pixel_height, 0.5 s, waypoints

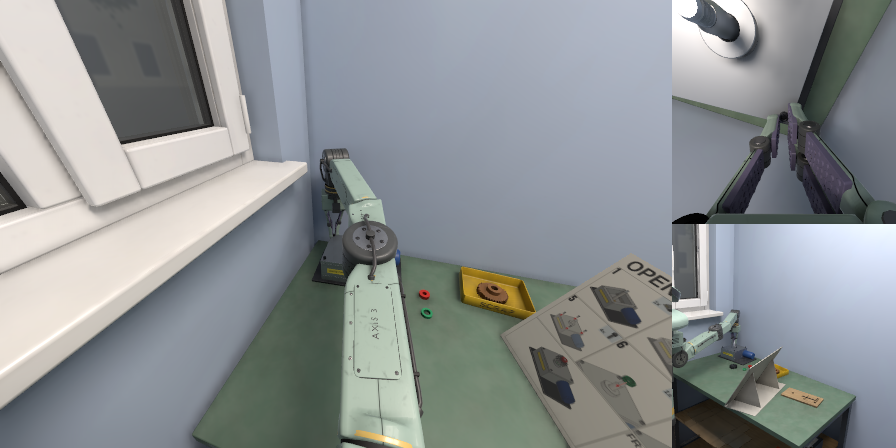R -7 434 684, -2 100 2, -100 -2 -7, 8. Base. Camera 537, 0 51 86, 100 0 0

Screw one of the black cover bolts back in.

R335230103497618503499 B500500500
